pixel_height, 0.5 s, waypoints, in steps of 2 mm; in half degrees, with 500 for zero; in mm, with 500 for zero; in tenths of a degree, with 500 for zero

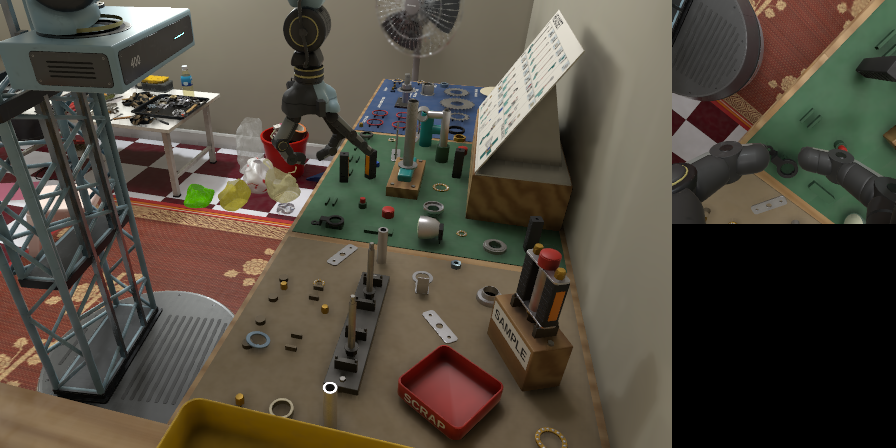R -52 479 1009, 0 100 0, 90 0 43, 25, tips 0 -25 158, 30 125 157, 0 23 160, -30 125 157. Base. Camera 1359, 0 54 84, 100 0 0

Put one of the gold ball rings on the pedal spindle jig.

R325142440501580501501t500500500i500500500m500500500r500500500 B500500500
